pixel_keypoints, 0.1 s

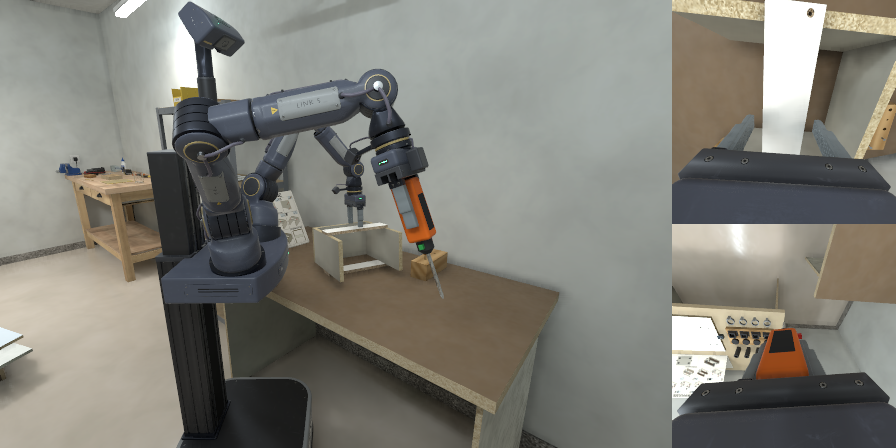R 141 -11 594, 32 95 5, 54 -23 81, 42. L 82 -7 1439, 4 98 19, -38 -16 91, 84. Base. Camera 597, -1 -96 -27

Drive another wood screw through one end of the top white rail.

R557391500573493507583484493 L517439506513478506524483507 B500500500
